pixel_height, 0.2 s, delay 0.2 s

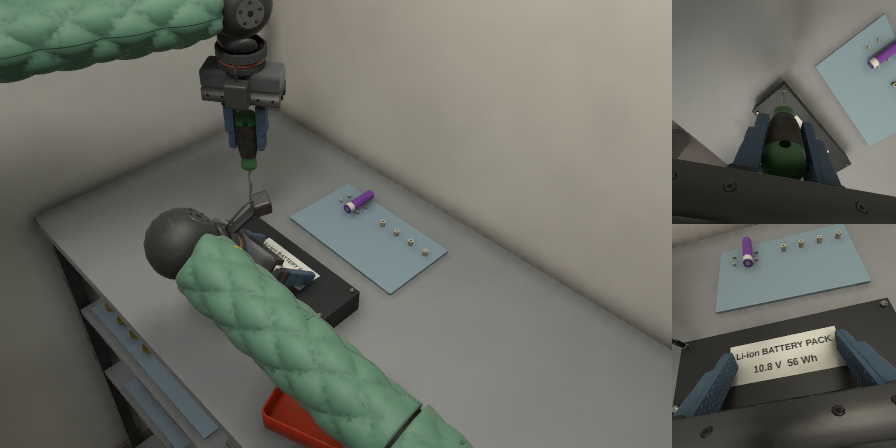R -60 642 633, 53 65 54, 72 0 -70, 100. L -114 504 746, 0 100 0, 99 0 -13, 32. Base. Camera 698, 2 67 74, 100 -4 0

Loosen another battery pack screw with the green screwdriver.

R281260051500500501500 L245141190500393500469 B500500500
